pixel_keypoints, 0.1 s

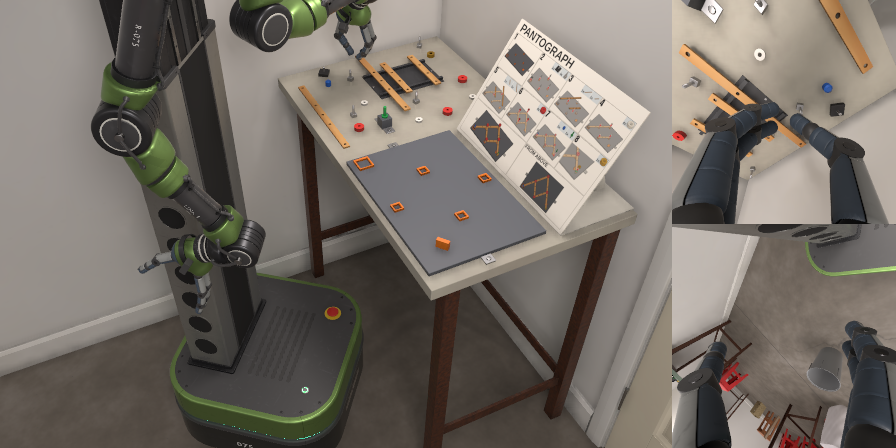R -352 135 1553, -50 61 62, 82 55 13, 126, tips 0 -75 146, 12 74 147, -12 74 147. L 51 -447 1852, 7 67 74, -90 -27 34, 12, tips 0 15 145, 12 -14 147, -12 -14 147. Base. Camera 1869, -4 -73 -69

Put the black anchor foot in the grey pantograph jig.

R358544500 L494165512492225512503229512t500500500i500500500m500500500 B500500500
